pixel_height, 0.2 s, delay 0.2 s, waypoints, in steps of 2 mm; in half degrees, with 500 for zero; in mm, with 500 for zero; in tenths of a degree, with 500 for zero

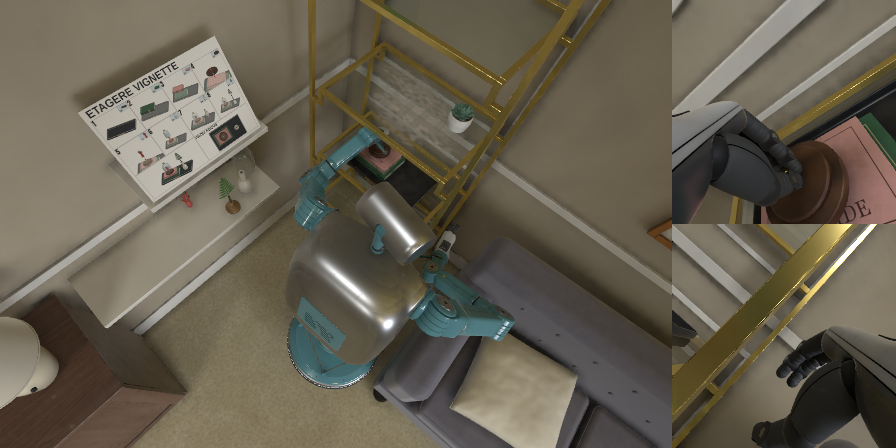R 538 1382 652, 41 68 60, 39 -73 56, 53, tips 15 13 124, 21 80 125, 4 81 125. L 274 1344 1067, 10 99 8, -52 12 -85, 0, tips 15 -40 123, 21 -51 125, 4 -54 125. Base. Camera 2169, 5 89 44, 100 -5 0

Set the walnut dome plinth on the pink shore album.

R447233394500500501501t500500500i500500500m500500500 L380145410t500497499i500502499m500501499 B499500500
